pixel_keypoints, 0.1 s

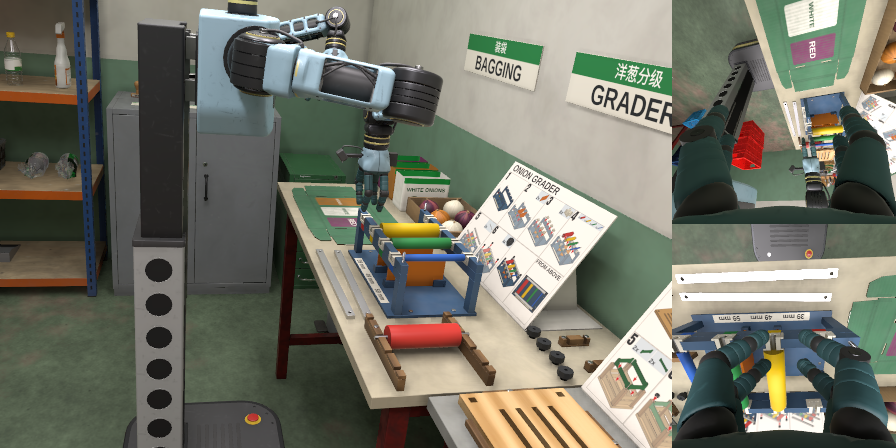R 79 -51 1418, -9 93 34, -20 -36 91, 29, tips 19 -23 131, 19 23 131, -19 23 131, -19 -23 131. L -14 -363 1711, -9 99 -5, 100 9 3, 112, tips 19 66 131, 19 -66 131, -19 -66 131, -19 66 131. Base. Camera 620, 10 -93 -35

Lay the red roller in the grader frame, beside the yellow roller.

R538393500535472498530461503t500500500i500500500m500500500r500500500 L498248500517313500471306500 B500500500
